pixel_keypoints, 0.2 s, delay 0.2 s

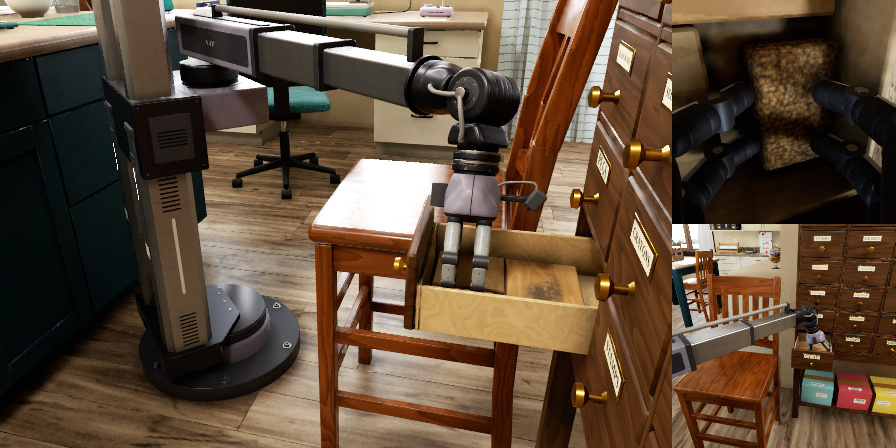R 168 83 740, -8 99 10, -25 8 -96, 34, tips 18 -25 147, 18 25 147, -18 25 147, -18 -25 147. Camera 1069, -1 -91 -42

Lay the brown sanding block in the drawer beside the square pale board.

R635437489626567492625579485t500499500i500500500m500500500r500500500
